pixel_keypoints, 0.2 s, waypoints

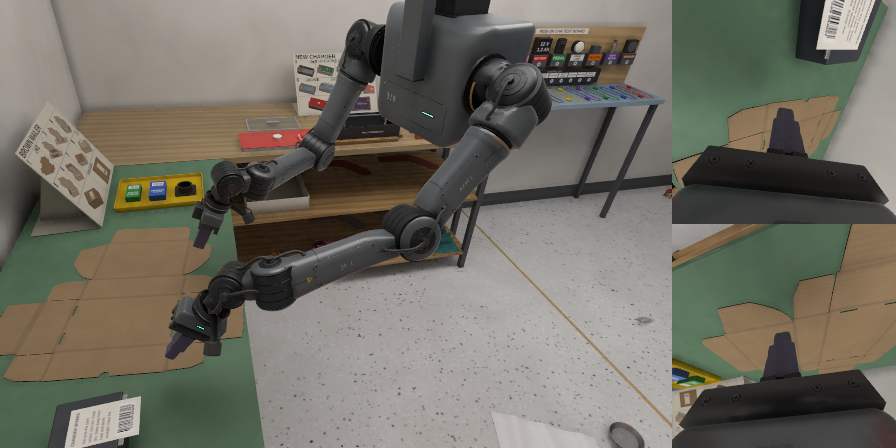R -360 50 1171, -46 76 45, 14 56 -82, 0. L -324 251 882, -65 67 36, -75 -48 -46, 0. Base. Camera 1632, 5 -82 -56

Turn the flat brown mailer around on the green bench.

R379484510365531512365540507 L371643513335693513344698513 B500500500
